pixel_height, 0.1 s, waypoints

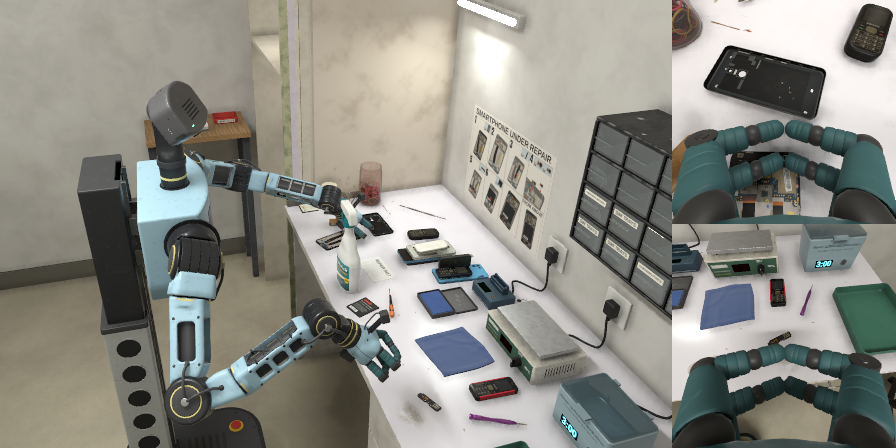R 136 936 1009, 74 66 13, 18 0 -98, 0, tips 19 -6 109, 19 7 109, -19 7 109, -19 -6 108. L 99 1072 1806, 52 77 38, 59 0 -81, 0, tips 19 8 108, 19 -8 108, -19 -8 108, -19 9 109. Base. Camera 1087, 0 50 87, 100 0 0

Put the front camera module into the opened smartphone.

R395361151501500500500t500502499i500498499m500499499r500501499 L362230015500501500505t500502501i500497501m500497501r500503501 B500500500
